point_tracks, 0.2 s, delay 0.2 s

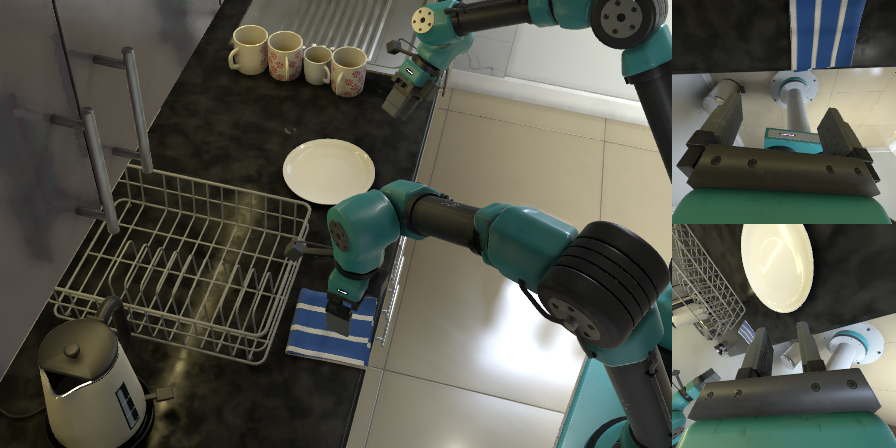R 126 -239 1766, -55 77 34, 52 0 85, 32. L 27 125 1353, -5 65 76, 45 -66 60, 94. Camera 1325, 5 -65 -75
0: (428.7, 60.6, 1.725)
1: (389.4, 107.0, 1.743)
2: (401.0, 109.8, 1.788)
10: (357.1, 254.5, 1.262)
11: (367.2, 276.5, 1.387)
12: (336.2, 327.6, 1.319)

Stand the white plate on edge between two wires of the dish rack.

0: (425.0, 98.0, 1.825)
1: (378.4, 129.8, 1.817)
2: (387.3, 139.7, 1.861)
10: (357.1, 254.3, 1.262)
11: (367.1, 276.4, 1.387)
12: (336.1, 327.5, 1.319)
